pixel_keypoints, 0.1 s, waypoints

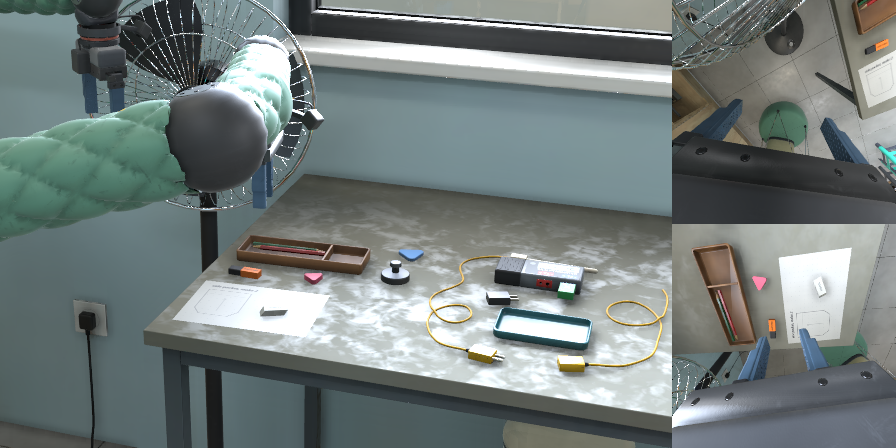R -115 -46 1759, -1 93 37, -13 37 -92, 42. L -388 -183 1877, -2 93 37, 53 33 -78, 110. Camera 776, 1 -93 -37

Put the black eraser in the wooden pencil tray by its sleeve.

R415405538422499536409519538 L264230500284350500255322500
